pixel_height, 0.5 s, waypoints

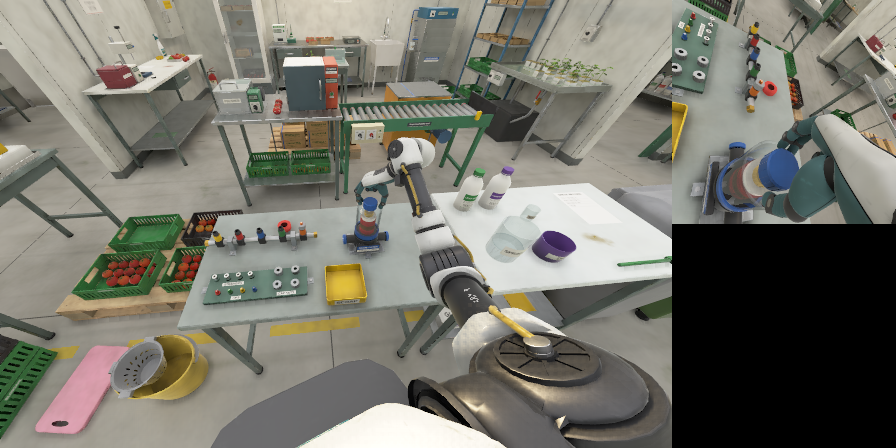R 116 499 578, 1 100 0, -92 1 39, 54, tips 16 12 124, 24 81 125, 6 80 126, -10 41 61, -22 40 56. Base. Head -22 46. Camera 685, 0 72 69, 100 0 0

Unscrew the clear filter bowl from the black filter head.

R369202187500627501498t500501500i501500500r500500504l500500503 B500500500
